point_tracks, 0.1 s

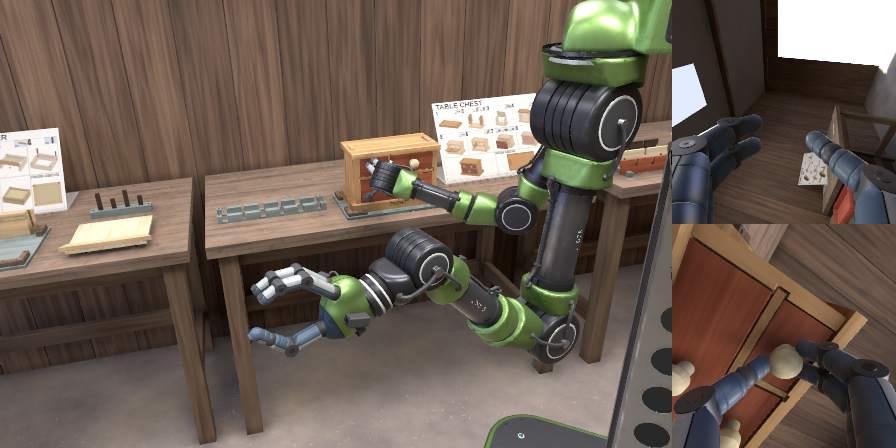R 127 -169 1644, -22 -40 89, -64 -63 -44, 21, tips 0 -20 145, 12 19 146, -12 18 146. L -90 113 669, -88 -1 -48, -18 94 30, 40, tips 0 29 145, 12 -28 147, -12 -28 147. Base. Camera 1489, -5 -91 -41
0: (388.1, 181.5, 1.538)
1: (380.0, 173.0, 1.653)
2: (372.0, 164.1, 1.635)
3: (0.000, -0.020, 0.145)
4: (0.012, 0.019, 0.146)
5: (-0.012, 0.018, 0.146)
10: (345.9, 306.6, 0.727)
11: (260.4, 333.6, 0.678)
12: (266.8, 291.5, 0.660)
13: (0.000, 0.029, 0.145)
14: (0.012, -0.028, 0.147)
15: (-0.012, -0.028, 0.147)
base: (0.000, 0.000, 0.000)

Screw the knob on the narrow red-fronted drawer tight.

0: (387.6, 181.3, 1.537)
1: (375.9, 172.8, 1.650)
2: (375.5, 164.8, 1.639)
3: (0.000, -0.010, 0.141)
4: (0.012, 0.011, 0.144)
5: (-0.012, 0.011, 0.144)
10: (345.9, 306.4, 0.727)
11: (260.3, 333.5, 0.678)
12: (266.8, 291.3, 0.660)
